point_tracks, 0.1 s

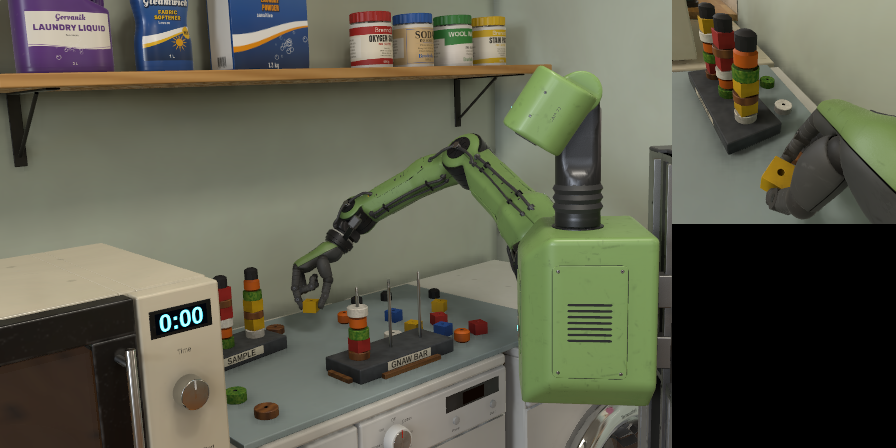R -54 169 1583, 1 97 -25, -100 3 9, 14, tips 15 25 124, 16 65 126, 6 44 65, -10 42 57. Base. Camera 508, -5 -98 -17
0: (309.6, 247.1, 1.613)
1: (317.4, 301.9, 1.582)
2: (301.6, 302.2, 1.585)
3: (0.015, 0.025, 0.124)
4: (0.016, 0.065, 0.126)
5: (0.006, 0.044, 0.065)
6: (-0.010, 0.042, 0.057)
base: (0.000, 0.000, 0.000)

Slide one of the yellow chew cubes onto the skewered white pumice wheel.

0: (308.3, 239.8, 1.562)
1: (317.4, 295.5, 1.530)
2: (307.7, 296.2, 1.528)
3: (0.017, 0.043, 0.119)
4: (0.018, 0.047, 0.119)
5: (0.006, 0.044, 0.063)
